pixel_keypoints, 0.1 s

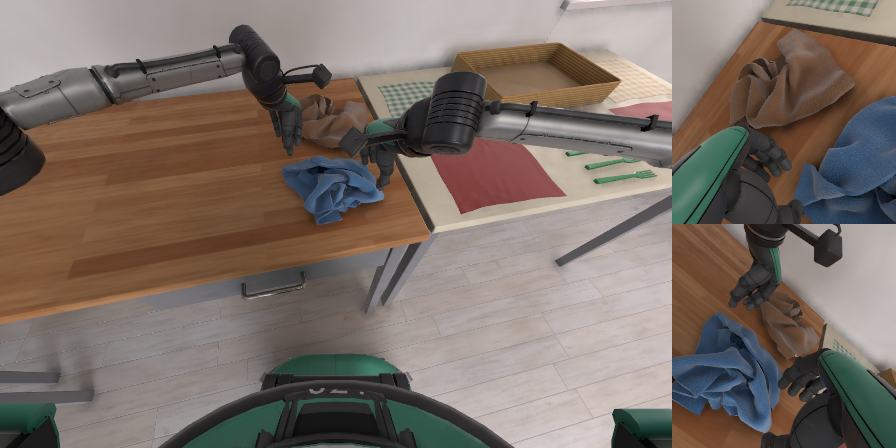R 73 -102 470, -1 48 88, -29 -84 46, 50, tips 15 15 125, 21 79 125, 4 79 125, -13 80 122, -28 82 110. L -103 -188 584, -4 72 69, -13 68 -72, 34, tips 15 -23 124, 21 -72 126, 4 -73 125, -13 -72 122, -28 -75 109. Base. Head 0 49. Camera 1267, 0 -55 -84

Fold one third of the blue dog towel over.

R549339500544442497530399503t500500500i500500500r500500500l500499500 L455305532457394515462378526t500501500i500501499m500501500r500500500l500500500 B500500500 E499499
